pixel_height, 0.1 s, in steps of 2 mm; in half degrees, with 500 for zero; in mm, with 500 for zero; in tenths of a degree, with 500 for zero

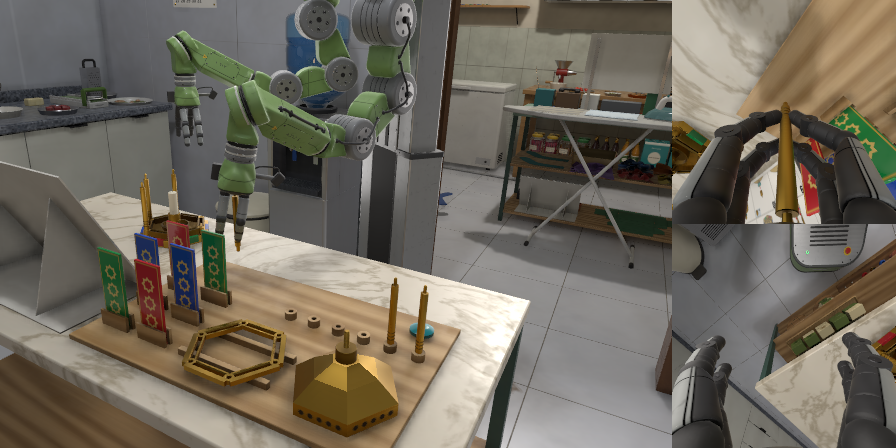R -431 314 1535, 0 100 0, 43 0 -90, 126, tips 18 -74 147, 18 74 147, -18 74 147, -18 -74 147. L -201 383 954, -17 99 -3, 14 0 -99, 5, tips 19 12 145, 18 -9 146, -18 -5 145, -18 5 145. Base. Camera 1315, 1 35 94, 100 -3 0

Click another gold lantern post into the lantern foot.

R188136500 L212222467500498500495t499474485i500537475m500534476r500466476 B500500500
